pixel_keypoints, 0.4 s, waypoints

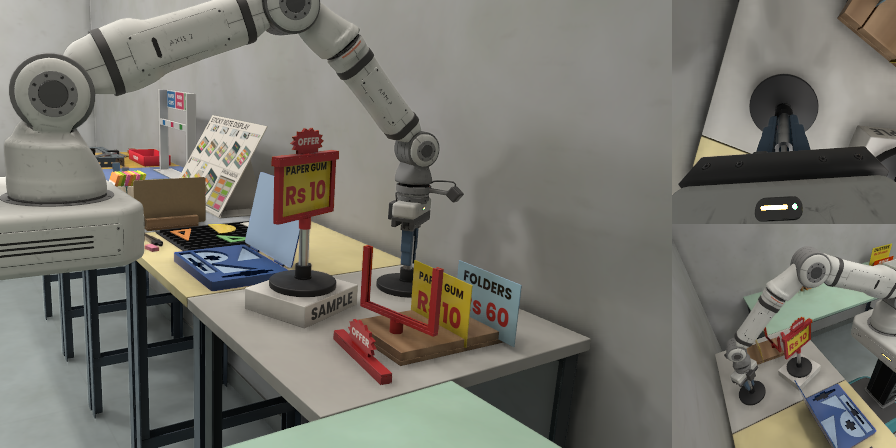R 148 69 1300, -5 97 23, -42 19 -89, 17. Base. Camera 423, 4 -97 -23

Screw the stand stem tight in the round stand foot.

R575463501578549492564550509 B500500500
